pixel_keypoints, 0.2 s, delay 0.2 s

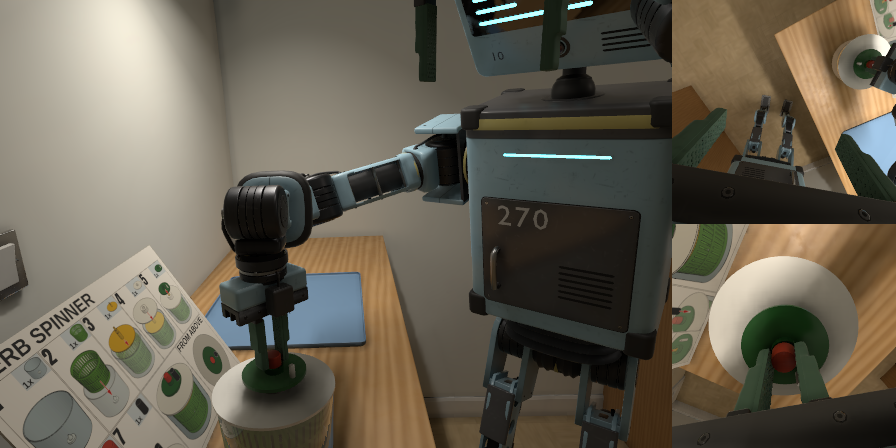R -91 186 612, 6 97 24, 74 -20 64, 23. L 143 -155 418, 4 97 25, -75 -13 65, 110. Base. Camera 493, -5 -97 -25

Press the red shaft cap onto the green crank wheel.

R427579502417711490454684512 L650098500 B500500500
